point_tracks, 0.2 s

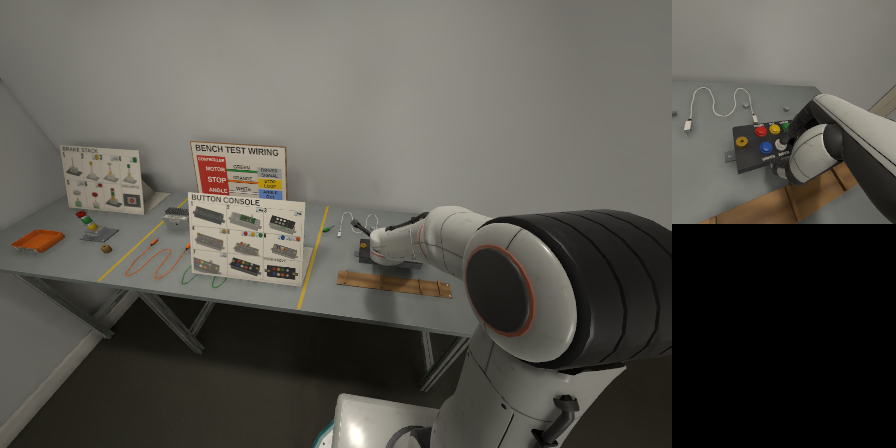R 170 107 864, -16 53 84, 73 -51 46, 17, tips 22 39 176, 22 92 177, 9 62 105, -14 57 94, -30 56 83. Base. Head 8 41. Camera 1579, 0 -76 -66
0: (393.3, 236.3, 0.764)
1: (378.1, 254.8, 0.856)
2: (384.5, 249.1, 0.873)
3: (0.022, 0.039, 0.176)
4: (0.022, 0.092, 0.177)
5: (0.009, 0.062, 0.105)
6: (-0.014, 0.057, 0.094)
7: (-0.030, 0.056, 0.083)
base: (0.000, 0.000, 0.000)
head: (0.141, 0.715)

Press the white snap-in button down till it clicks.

0: (394.7, 235.3, 0.762)
1: (377.8, 255.5, 0.848)
2: (386.1, 248.4, 0.871)
3: (0.021, 0.034, 0.176)
4: (0.020, 0.104, 0.179)
7: (-0.030, 0.055, 0.084)
head: (0.139, 0.715)
